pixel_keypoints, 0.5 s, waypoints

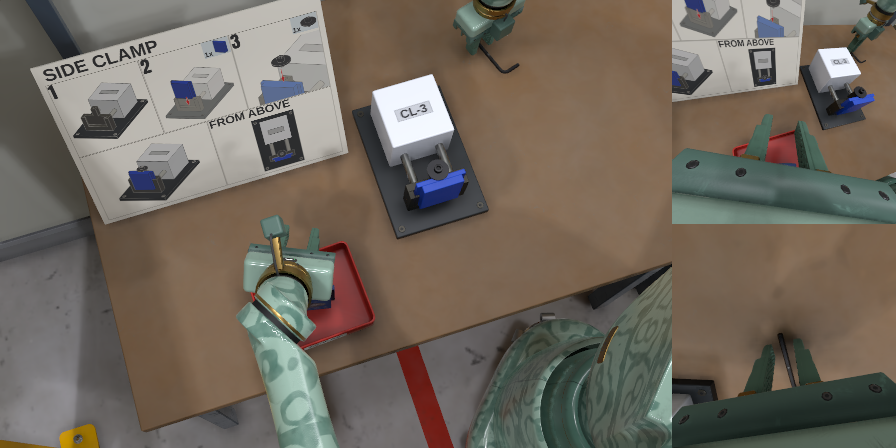R 253 -320 1428, 1 31 95, 83 -54 17, 26. L -51 17 1121, 9 -46 88, 99 11 -4, 30. Base. Camera 1273, 0 -31 -95

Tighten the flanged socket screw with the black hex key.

R655167496639229498647221495 L455581500490518500447510501 B500500500
